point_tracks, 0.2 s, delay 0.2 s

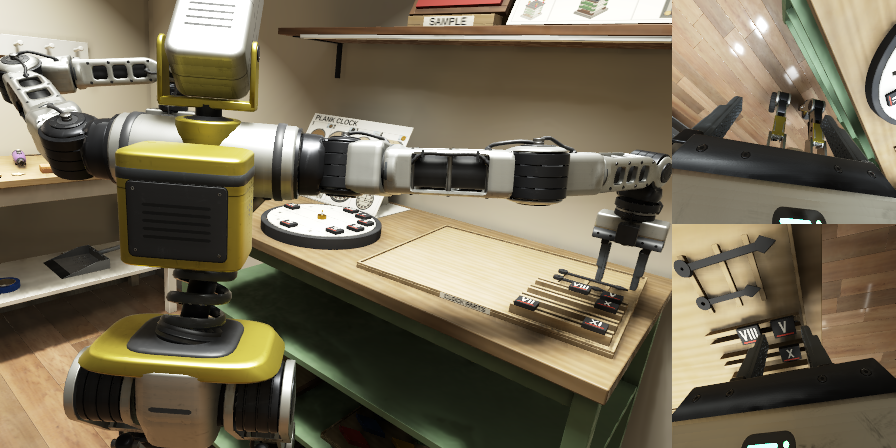R 529 102 901, -8 95 29, 78 24 -58, 47. L -375 -142 1114, -8 95 29, 100 8 2, 110. Base. Camera 388, 8 -95 -29
0: (632.6, 216.4, 0.866)
1: (596.6, 272.1, 0.920)
2: (636.3, 283.0, 0.881)
10: (172.6, 109.3, 1.079)
11: (201.6, 164.3, 1.115)
12: (145.5, 159.9, 1.112)
base: (0.000, 0.000, 0.000)

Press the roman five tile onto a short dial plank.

0: (630.3, 222.9, 0.870)
1: (594.6, 277.9, 0.925)
2: (634.1, 289.0, 0.886)
